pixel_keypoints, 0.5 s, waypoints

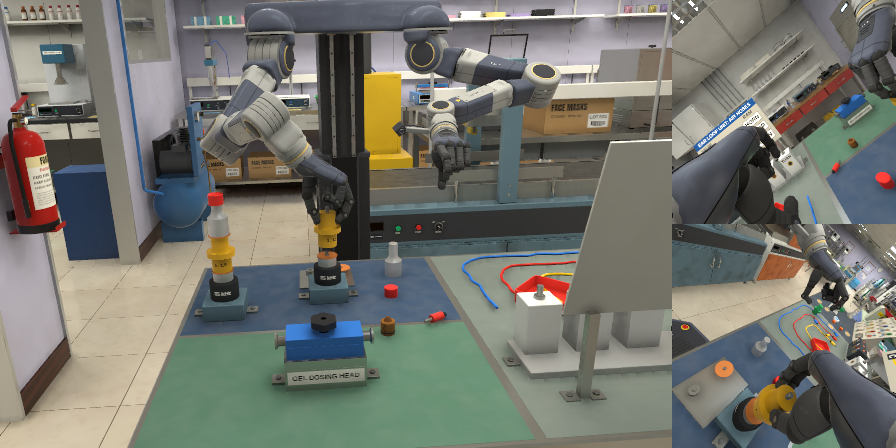R -19 -14 1090, 2 95 31, 94 -12 31, 24, tips 15 28 124, 24 67 125, 6 68 125, -10 43 56, -22 42 51. L 230 -82 1153, 0 97 -24, 6 24 97, 34, tips 15 -13 109, 15 -81 110, 6 -43 74, -10 -40 66, -22 -39 59. Base. Camera 488, -3 -95 -30

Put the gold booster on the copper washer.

R488405503482494504496492500t502523492i498490497m500487495r500500500l501499501 L603363501604447503608434498t500500500i500500500m500500500r500500500l500500500 B500500500
